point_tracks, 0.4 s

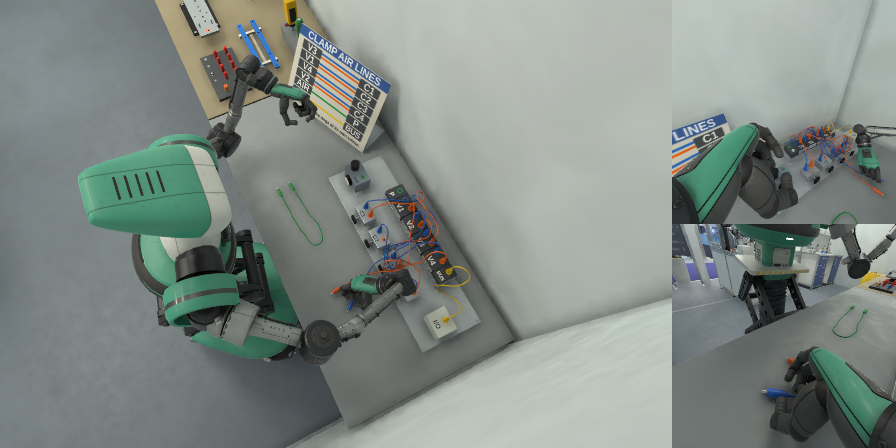R 52 258 1411, -30 70 65, -81 -55 21, 12, tips 17 28 107, 17 67 108, 6 43 75, -10 40 66, -21 39 59. L -100 -299 1301, 27 87 42, -96 24 12, 12, tips 17 -28 106, 17 -67 108, 7 -44 74, -10 -40 66, -21 -39 59. Base. Camera 1425, 0 -37 -93
0: (363.7, 279.4, 1.333)
1: (355.0, 304.9, 1.407)
2: (346.9, 299.0, 1.414)
3: (0.017, 0.028, 0.107)
4: (0.017, 0.067, 0.108)
5: (0.006, 0.043, 0.075)
6: (-0.010, 0.040, 0.066)
7: (-0.021, 0.039, 0.059)
10: (289.3, 83.8, 1.251)
11: (296.5, 125.2, 1.303)
12: (306.8, 122.4, 1.299)
13: (0.017, -0.028, 0.106)
14: (0.017, -0.067, 0.108)
15: (0.007, -0.044, 0.074)
16: (-0.010, -0.040, 0.066)
17: (-0.021, -0.039, 0.059)
base: (0.000, 0.000, 0.000)

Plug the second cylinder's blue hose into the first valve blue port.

0: (363.4, 280.3, 1.333)
1: (354.8, 305.6, 1.408)
2: (346.7, 299.6, 1.415)
3: (0.018, 0.027, 0.107)
4: (0.017, 0.068, 0.108)
6: (-0.010, 0.041, 0.067)
10: (289.2, 83.8, 1.251)
11: (296.5, 125.2, 1.303)
12: (306.7, 122.4, 1.299)
14: (0.017, -0.066, 0.108)
16: (-0.010, -0.040, 0.065)
17: (-0.021, -0.040, 0.060)
